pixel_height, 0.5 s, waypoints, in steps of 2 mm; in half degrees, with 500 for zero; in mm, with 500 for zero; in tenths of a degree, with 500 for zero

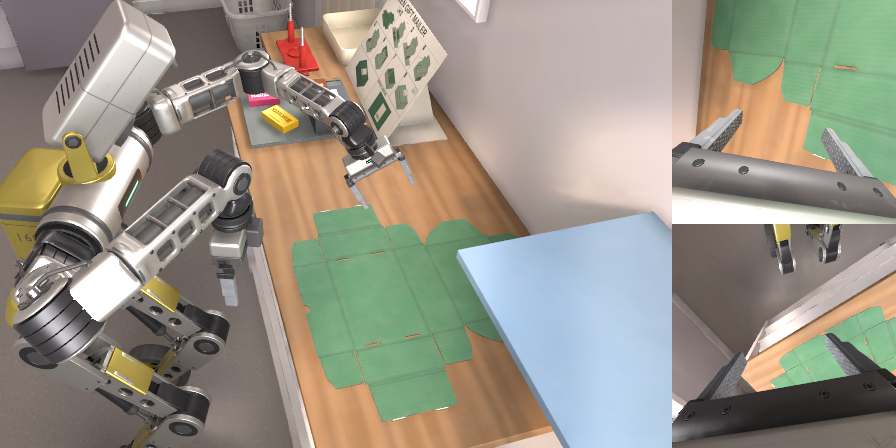R -149 774 675, 0 100 0, 9 0 100, 110. L 134 929 1059, 47 88 -10, -87 44 -22, 110. Base. Camera 1817, 1 70 71, 100 -2 0

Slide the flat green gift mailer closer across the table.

R277287506524547502486 L385203424501500500422 B500500500
